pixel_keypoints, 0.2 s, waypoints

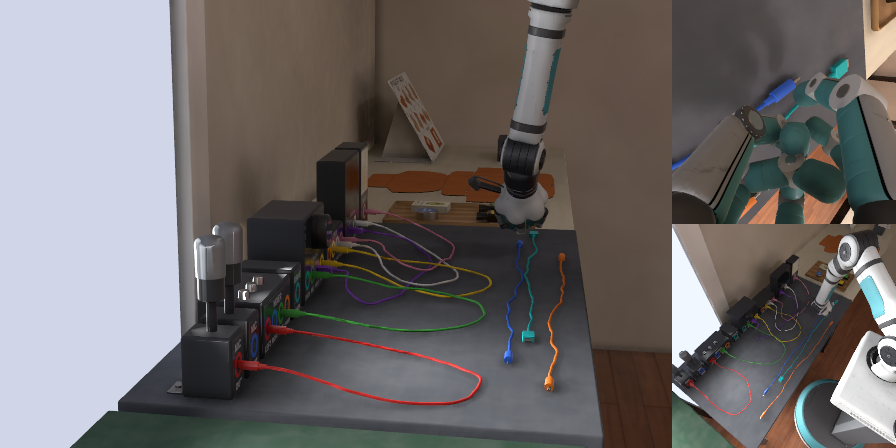R 379 12 2158, 13 56 82, 98 -22 0, 21, tips 0 11 127, 25 -8 147, 15 22 147, 14 -9 108, 21 8 84. Base. Camera 519, 0 -98 -21

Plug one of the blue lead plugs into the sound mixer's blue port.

R682471509669525509695515509t500517475i501500500m499500500r498492486l499499509 B500500500
